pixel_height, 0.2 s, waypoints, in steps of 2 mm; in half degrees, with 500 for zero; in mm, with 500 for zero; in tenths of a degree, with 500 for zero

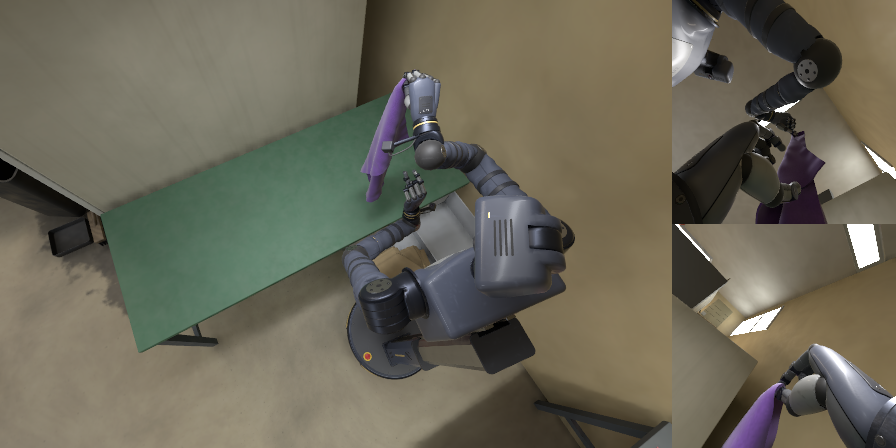R 191 591 654, -14 34 93, -4 -94 34, 0, tips 16 41 123, 17 51 124, 6 45 63, -10 43 56, -22 42 51. L 273 924 572, -39 -52 76, -24 86 46, 33, tips 14 -14 125, 15 -80 126, 6 -44 74, -10 -40 66, -21 -39 60. Base. Camera 2183, 1 92 38, 100 -1 0

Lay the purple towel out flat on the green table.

R405078796500500500500t506537478i508464475m500500500r500500500l500500500 L408165634511493506500t500500500i500500500m500500500r500500500l500500500 B500500500
